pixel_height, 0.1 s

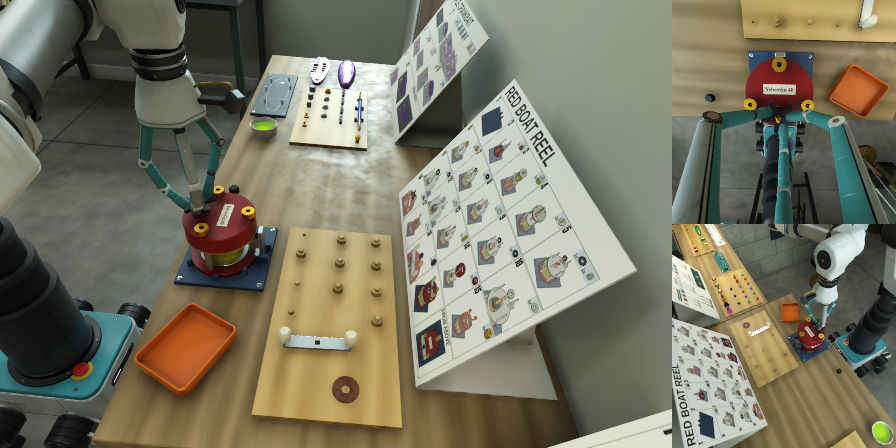R -191 408 473, 0 100 0, -53 0 -85, 18, tips 0 -27 199, 8 4 199, -9 5 199. Base. Camera 530, 4 68 73, 100 -6 0

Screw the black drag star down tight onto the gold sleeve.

R192202122500535500485t500506499i488494495m511494496 B500500500
